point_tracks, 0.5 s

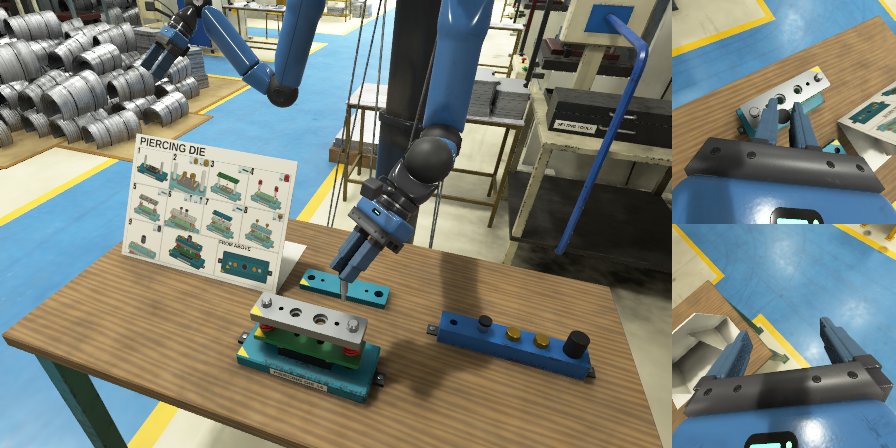R -514 -433 1113, -59 80 4, -60 -47 65, 94. L 14 75 659, -60 79 10, -54 -50 68, 20. Base. Camera 650, 3 -82 -57
0: (175.9, 32.7, 1.109)
1: (157.3, 72.6, 1.076)
2: (145.1, 63.6, 1.150)
10: (388.2, 210.7, 0.647)
11: (337.0, 261.5, 0.673)
12: (350.3, 275.4, 0.646)
base: (0.000, 0.000, 0.000)

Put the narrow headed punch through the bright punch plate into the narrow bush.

0: (175.8, 32.7, 1.109)
1: (157.2, 72.6, 1.076)
2: (145.1, 63.7, 1.150)
10: (337.9, 218.1, 0.638)
11: (290.4, 272.7, 0.656)
12: (296.3, 280.1, 0.642)
